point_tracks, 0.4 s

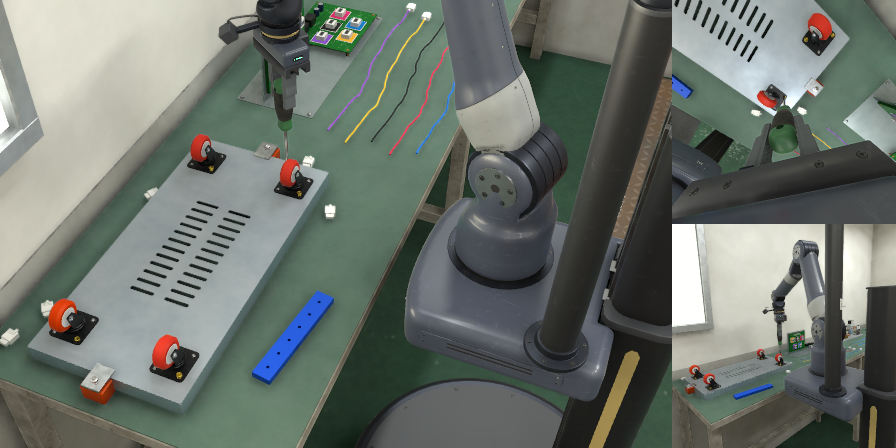R -90 -219 1452, 0 71 70, -52 -60 60, 31. Base. Camera 1049, 0 -71 -70
0: (279.3, 33.4, 1.368)
1: (289.7, 102.2, 1.437)
2: (275.2, 87.0, 1.467)
base: (0.000, 0.000, 0.000)

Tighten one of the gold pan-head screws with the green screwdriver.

0: (279.8, 32.3, 1.365)
1: (294.8, 94.9, 1.447)
2: (271.2, 92.4, 1.452)
